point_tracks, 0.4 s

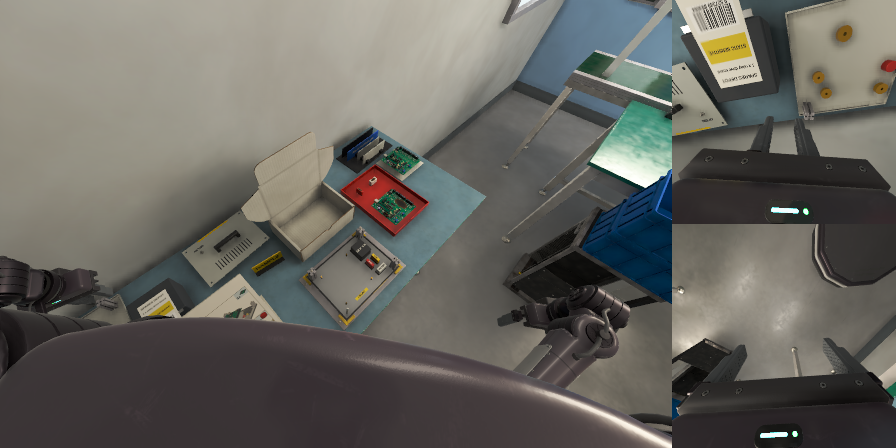R 507 272 648, 0 53 85, -99 -15 9, 110. L -583 176 593, -9 37 92, -88 40 -25, 30. Base. Head 10 58. Camera 742, 0 -53 -85
0: (559.9, 315.6, 0.546)
1: (550.5, 329.4, 0.642)
2: (499.1, 320.5, 0.654)
10: (47.8, 288.8, 0.483)
11: (85.2, 299.7, 0.587)
12: (108.1, 290.1, 0.600)
base: (0.000, 0.000, 0.000)
head: (0.173, 1.011)

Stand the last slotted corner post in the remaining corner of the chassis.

0: (559.8, 315.5, 0.546)
1: (550.5, 329.4, 0.642)
2: (499.1, 320.4, 0.654)
10: (41.3, 297.7, 0.522)
11: (76.6, 306.9, 0.626)
12: (98.3, 296.7, 0.640)
head: (0.172, 1.011)
